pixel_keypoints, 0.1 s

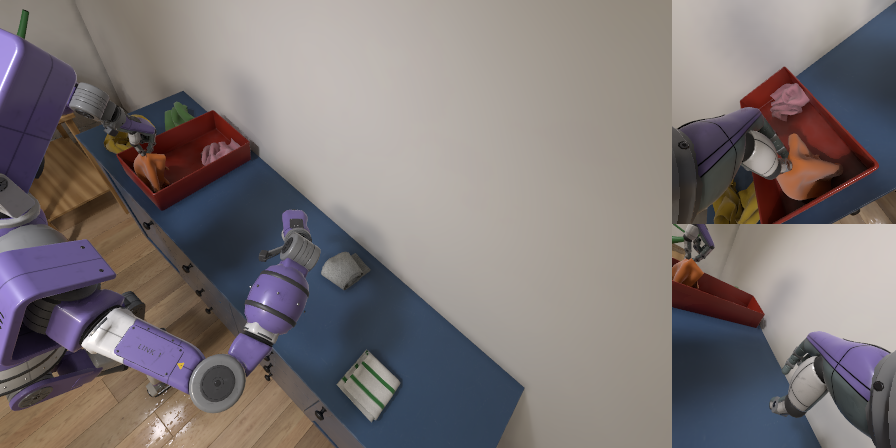R -134 23 941, -18 30 94, -5 -96 29, 24, tips 15 19 124, 15 74 125, 6 43 75, -10 40 66. L -599 -227 1039, -28 62 73, -63 45 -62, 0, tips 14 -41 124, 16 -54 125, 6 -45 63, -10 -43 55. Base. Camera 1000, 16 -53 -83

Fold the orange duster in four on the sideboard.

R455491500t500500500m500500500r500500500 L307344509309394509315391508t503481492i503519491m500500500r500500500
